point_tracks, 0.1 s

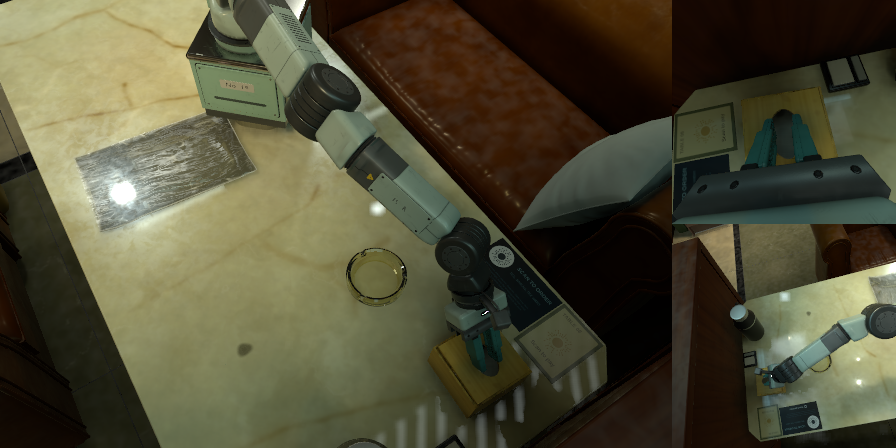R 261 231 974, 27 88 39, -87 40 -30, 25. Camera 1038, 0 -53 -85
0: (473.4, 299.3, 0.927)
1: (495.6, 350.4, 0.980)
2: (475.3, 362.7, 0.967)

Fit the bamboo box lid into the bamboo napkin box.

0: (471.2, 300.1, 0.932)
1: (496.5, 350.5, 0.984)
2: (474.2, 363.9, 0.970)
